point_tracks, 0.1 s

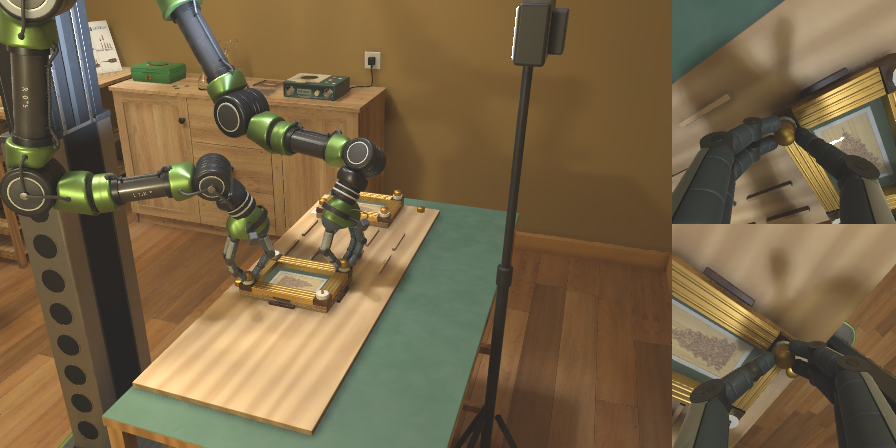R -190 103 1387, -5 91 41, -93 10 -34, 14, tips 0 -17 144, 12 13 146, -12 14 146. L 18 79 1433, 7 89 46, -83 31 -47, 14, tips 0 19 145, 12 -12 145, -12 -13 146. Camera 1572, -1 -90 -43
0: (247.0, 220.1, 1.338)
1: (254.7, 269.7, 1.393)
2: (239.3, 271.7, 1.381)
3: (0.000, -0.017, 0.144)
4: (0.012, 0.013, 0.146)
5: (-0.012, 0.014, 0.146)
10: (339.7, 210.5, 1.378)
11: (337.0, 261.0, 1.425)
12: (349.3, 256.0, 1.441)
13: (0.000, 0.019, 0.145)
14: (0.012, -0.012, 0.145)
15: (-0.012, -0.013, 0.146)

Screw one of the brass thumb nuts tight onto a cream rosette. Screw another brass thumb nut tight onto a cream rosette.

0: (246.4, 219.3, 1.340)
1: (254.8, 268.5, 1.397)
2: (239.2, 272.2, 1.378)
3: (0.000, -0.019, 0.144)
4: (0.012, 0.014, 0.146)
5: (-0.012, 0.015, 0.146)
10: (340.5, 210.4, 1.376)
11: (337.7, 261.6, 1.421)
12: (348.7, 255.1, 1.443)
13: (0.000, 0.019, 0.144)
14: (0.012, -0.013, 0.145)
